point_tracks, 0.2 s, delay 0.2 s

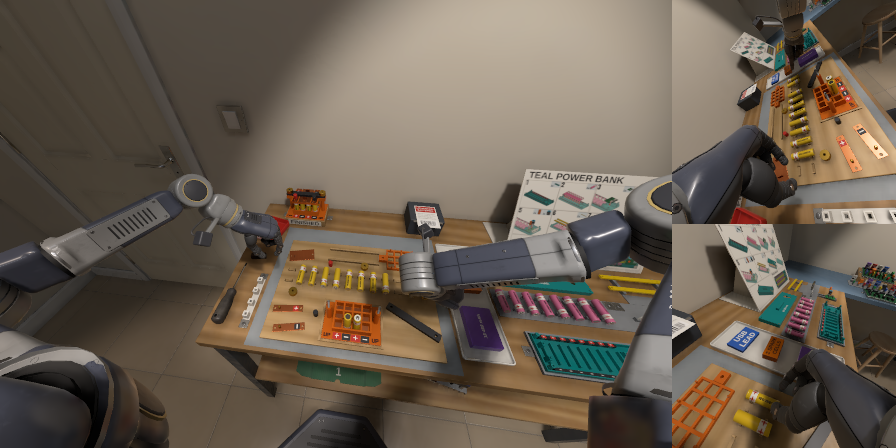R 257 166 599, -3 35 94, 99 15 -3, 10, tips 15 29 124, 16 65 125, 7 43 74, -10 40 66, -21 39 59. L -179 78 601, 0 72 69, -98 15 -15, 11, tips 15 -29 125, 15 -65 125, 7 -43 74, -10 -40 66, -22 -39 59. Base. Camera 1459, 0 -72 -69
0: (454.8, 280.0, 0.487)
1: (425.5, 284.3, 0.599)
2: (436.8, 286.0, 0.598)
3: (0.015, 0.029, 0.124)
4: (0.016, 0.065, 0.125)
5: (0.007, 0.043, 0.074)
6: (-0.010, 0.040, 0.066)
7: (-0.021, 0.039, 0.059)
10: (257.6, 219.5, 0.518)
11: (262.6, 253.2, 0.599)
12: (274.3, 251.2, 0.604)
13: (0.015, -0.029, 0.125)
14: (0.015, -0.065, 0.125)
15: (0.007, -0.043, 0.074)
16: (-0.010, -0.040, 0.066)
17: (-0.022, -0.039, 0.059)
base: (0.000, 0.000, 0.000)

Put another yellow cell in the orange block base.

0: (453.5, 282.3, 0.493)
1: (424.7, 286.0, 0.606)
2: (435.9, 287.8, 0.605)
4: (0.016, 0.064, 0.125)
5: (0.007, 0.043, 0.073)
10: (257.7, 219.6, 0.518)
11: (262.7, 253.2, 0.599)
12: (274.3, 251.3, 0.604)
14: (0.015, -0.064, 0.125)
15: (0.006, -0.043, 0.074)
16: (-0.010, -0.041, 0.066)
17: (-0.021, -0.039, 0.059)
